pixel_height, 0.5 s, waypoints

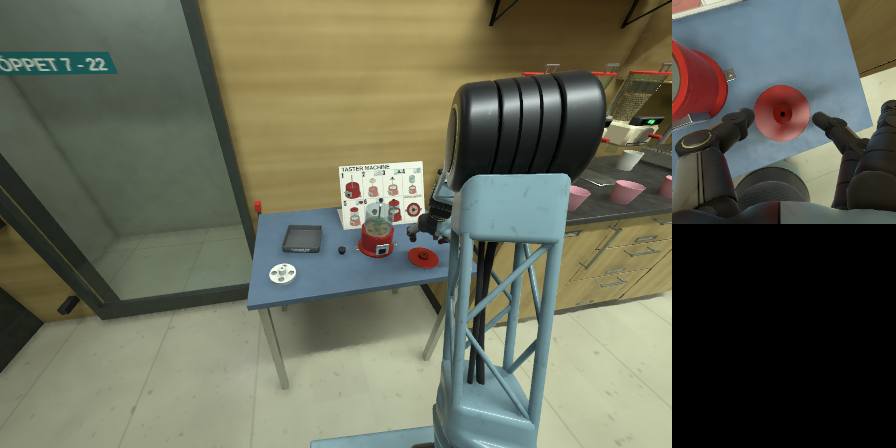R 358 593 731, 13 91 40, 98 -5 -19, 79, tips 0 -52 176, 30 123 158, 0 50 178, -30 119 162. Base. Head -6 35. Camera 703, 0 58 81, 100 0 0

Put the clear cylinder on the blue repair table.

R428220191501493500543t500476500i500500500m500523500r500505495 B500500500
